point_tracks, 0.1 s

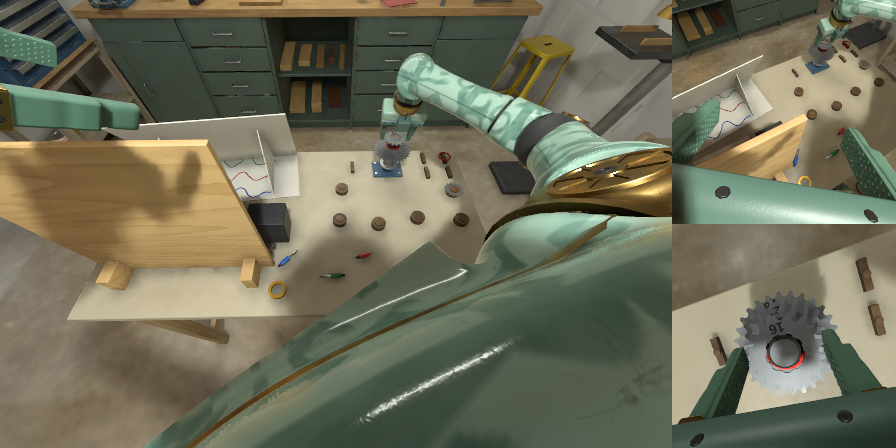R 179 -265 726, 3 25 97, 100 7 -5, 66. L -227 -124 212, 38 -27 88, 80 57 -18, 110. Base. Camera 620, 0 -53 -85
0: (404.8, 105.3, 0.610)
1: (380.2, 133.4, 0.728)
2: (409.3, 135.1, 0.724)
10: (-290.4, 11.4, 0.106)
11: (123.7, 117.3, 0.200)
12: (32.0, 47.5, 0.223)
base: (0.000, 0.000, 0.000)

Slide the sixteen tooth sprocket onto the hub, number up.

0: (404.0, 107.4, 0.614)
1: (381.5, 135.1, 0.732)
2: (406.7, 136.6, 0.728)
10: (-290.2, 11.6, 0.106)
11: (123.6, 117.3, 0.201)
12: (31.9, 47.5, 0.223)
